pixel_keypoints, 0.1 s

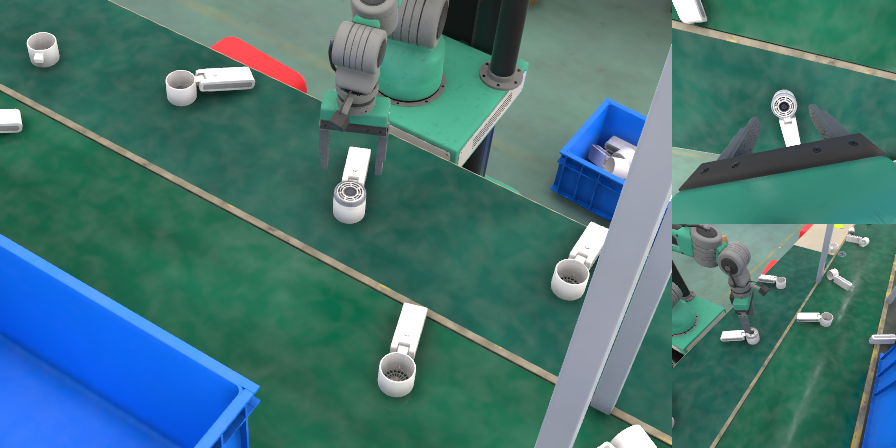R 28 -107 1957, -4 65 76, -99 -12 6, 84. Camera 1556, 3 -65 -76

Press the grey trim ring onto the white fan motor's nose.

R518322492545402493486391493
